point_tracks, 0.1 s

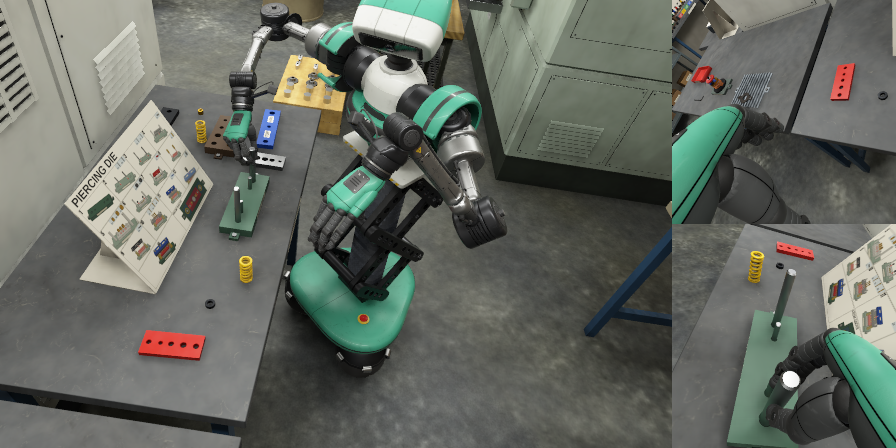R -245 -191 1402, 23 78 58, -36 62 -70, 15, tips 14 31 124, 24 60 125, 6 62 125, -10 43 56, -22 42 51. L 4 5 933, -11 70 71, 78 -38 50, 96, tips 15 12 123, 21 -106 124, 4 -106 125, -13 -107 122, -28 -104 102. Base. Camera 1849, 11 -70 -70
0: (237.0, 120.3, 1.333)
1: (254.0, 154.5, 1.414)
2: (248.3, 160.7, 1.390)
3: (0.014, 0.031, 0.124)
4: (0.024, 0.060, 0.125)
5: (0.006, 0.062, 0.125)
6: (-0.010, 0.043, 0.056)
7: (-0.022, 0.042, 0.051)
10: (345.0, 178.1, 0.848)
11: (359.8, 214.3, 0.962)
12: (313.3, 237.1, 0.904)
13: (0.015, 0.012, 0.123)
14: (0.021, -0.106, 0.124)
15: (0.004, -0.106, 0.125)
16: (-0.013, -0.107, 0.122)
17: (-0.028, -0.104, 0.102)
base: (0.000, 0.000, 0.000)

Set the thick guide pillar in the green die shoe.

0: (237.2, 115.5, 1.322)
1: (254.6, 149.9, 1.405)
2: (248.2, 156.7, 1.378)
3: (0.014, 0.030, 0.124)
4: (0.024, 0.063, 0.125)
5: (0.006, 0.064, 0.125)
7: (-0.021, 0.041, 0.051)
10: (344.9, 177.9, 0.848)
11: (359.8, 214.1, 0.961)
12: (313.2, 237.0, 0.904)
